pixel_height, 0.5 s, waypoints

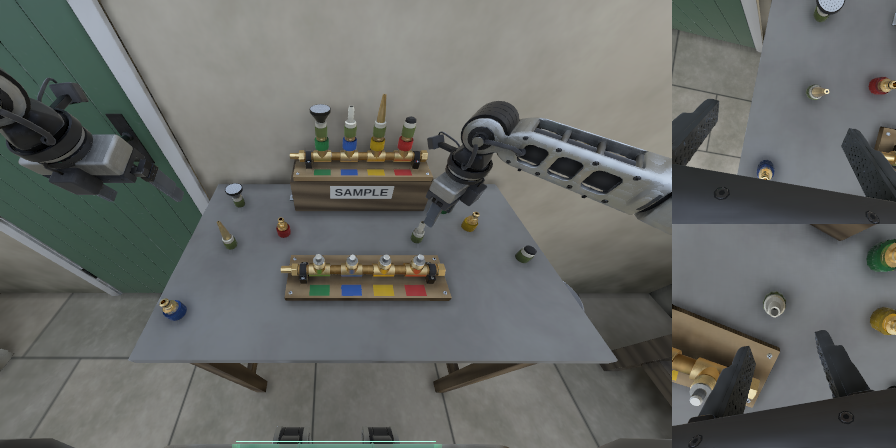R 231 377 358, 0 99 10, 79 -7 61, 55. L -340 273 308, 0 94 34, 100 0 -1, 110. Base. Head 0 49. Camera 496, 0 75 66, 100 0 0

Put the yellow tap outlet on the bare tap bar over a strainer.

R481205084489480499500 L141193223 B500500500 E500500
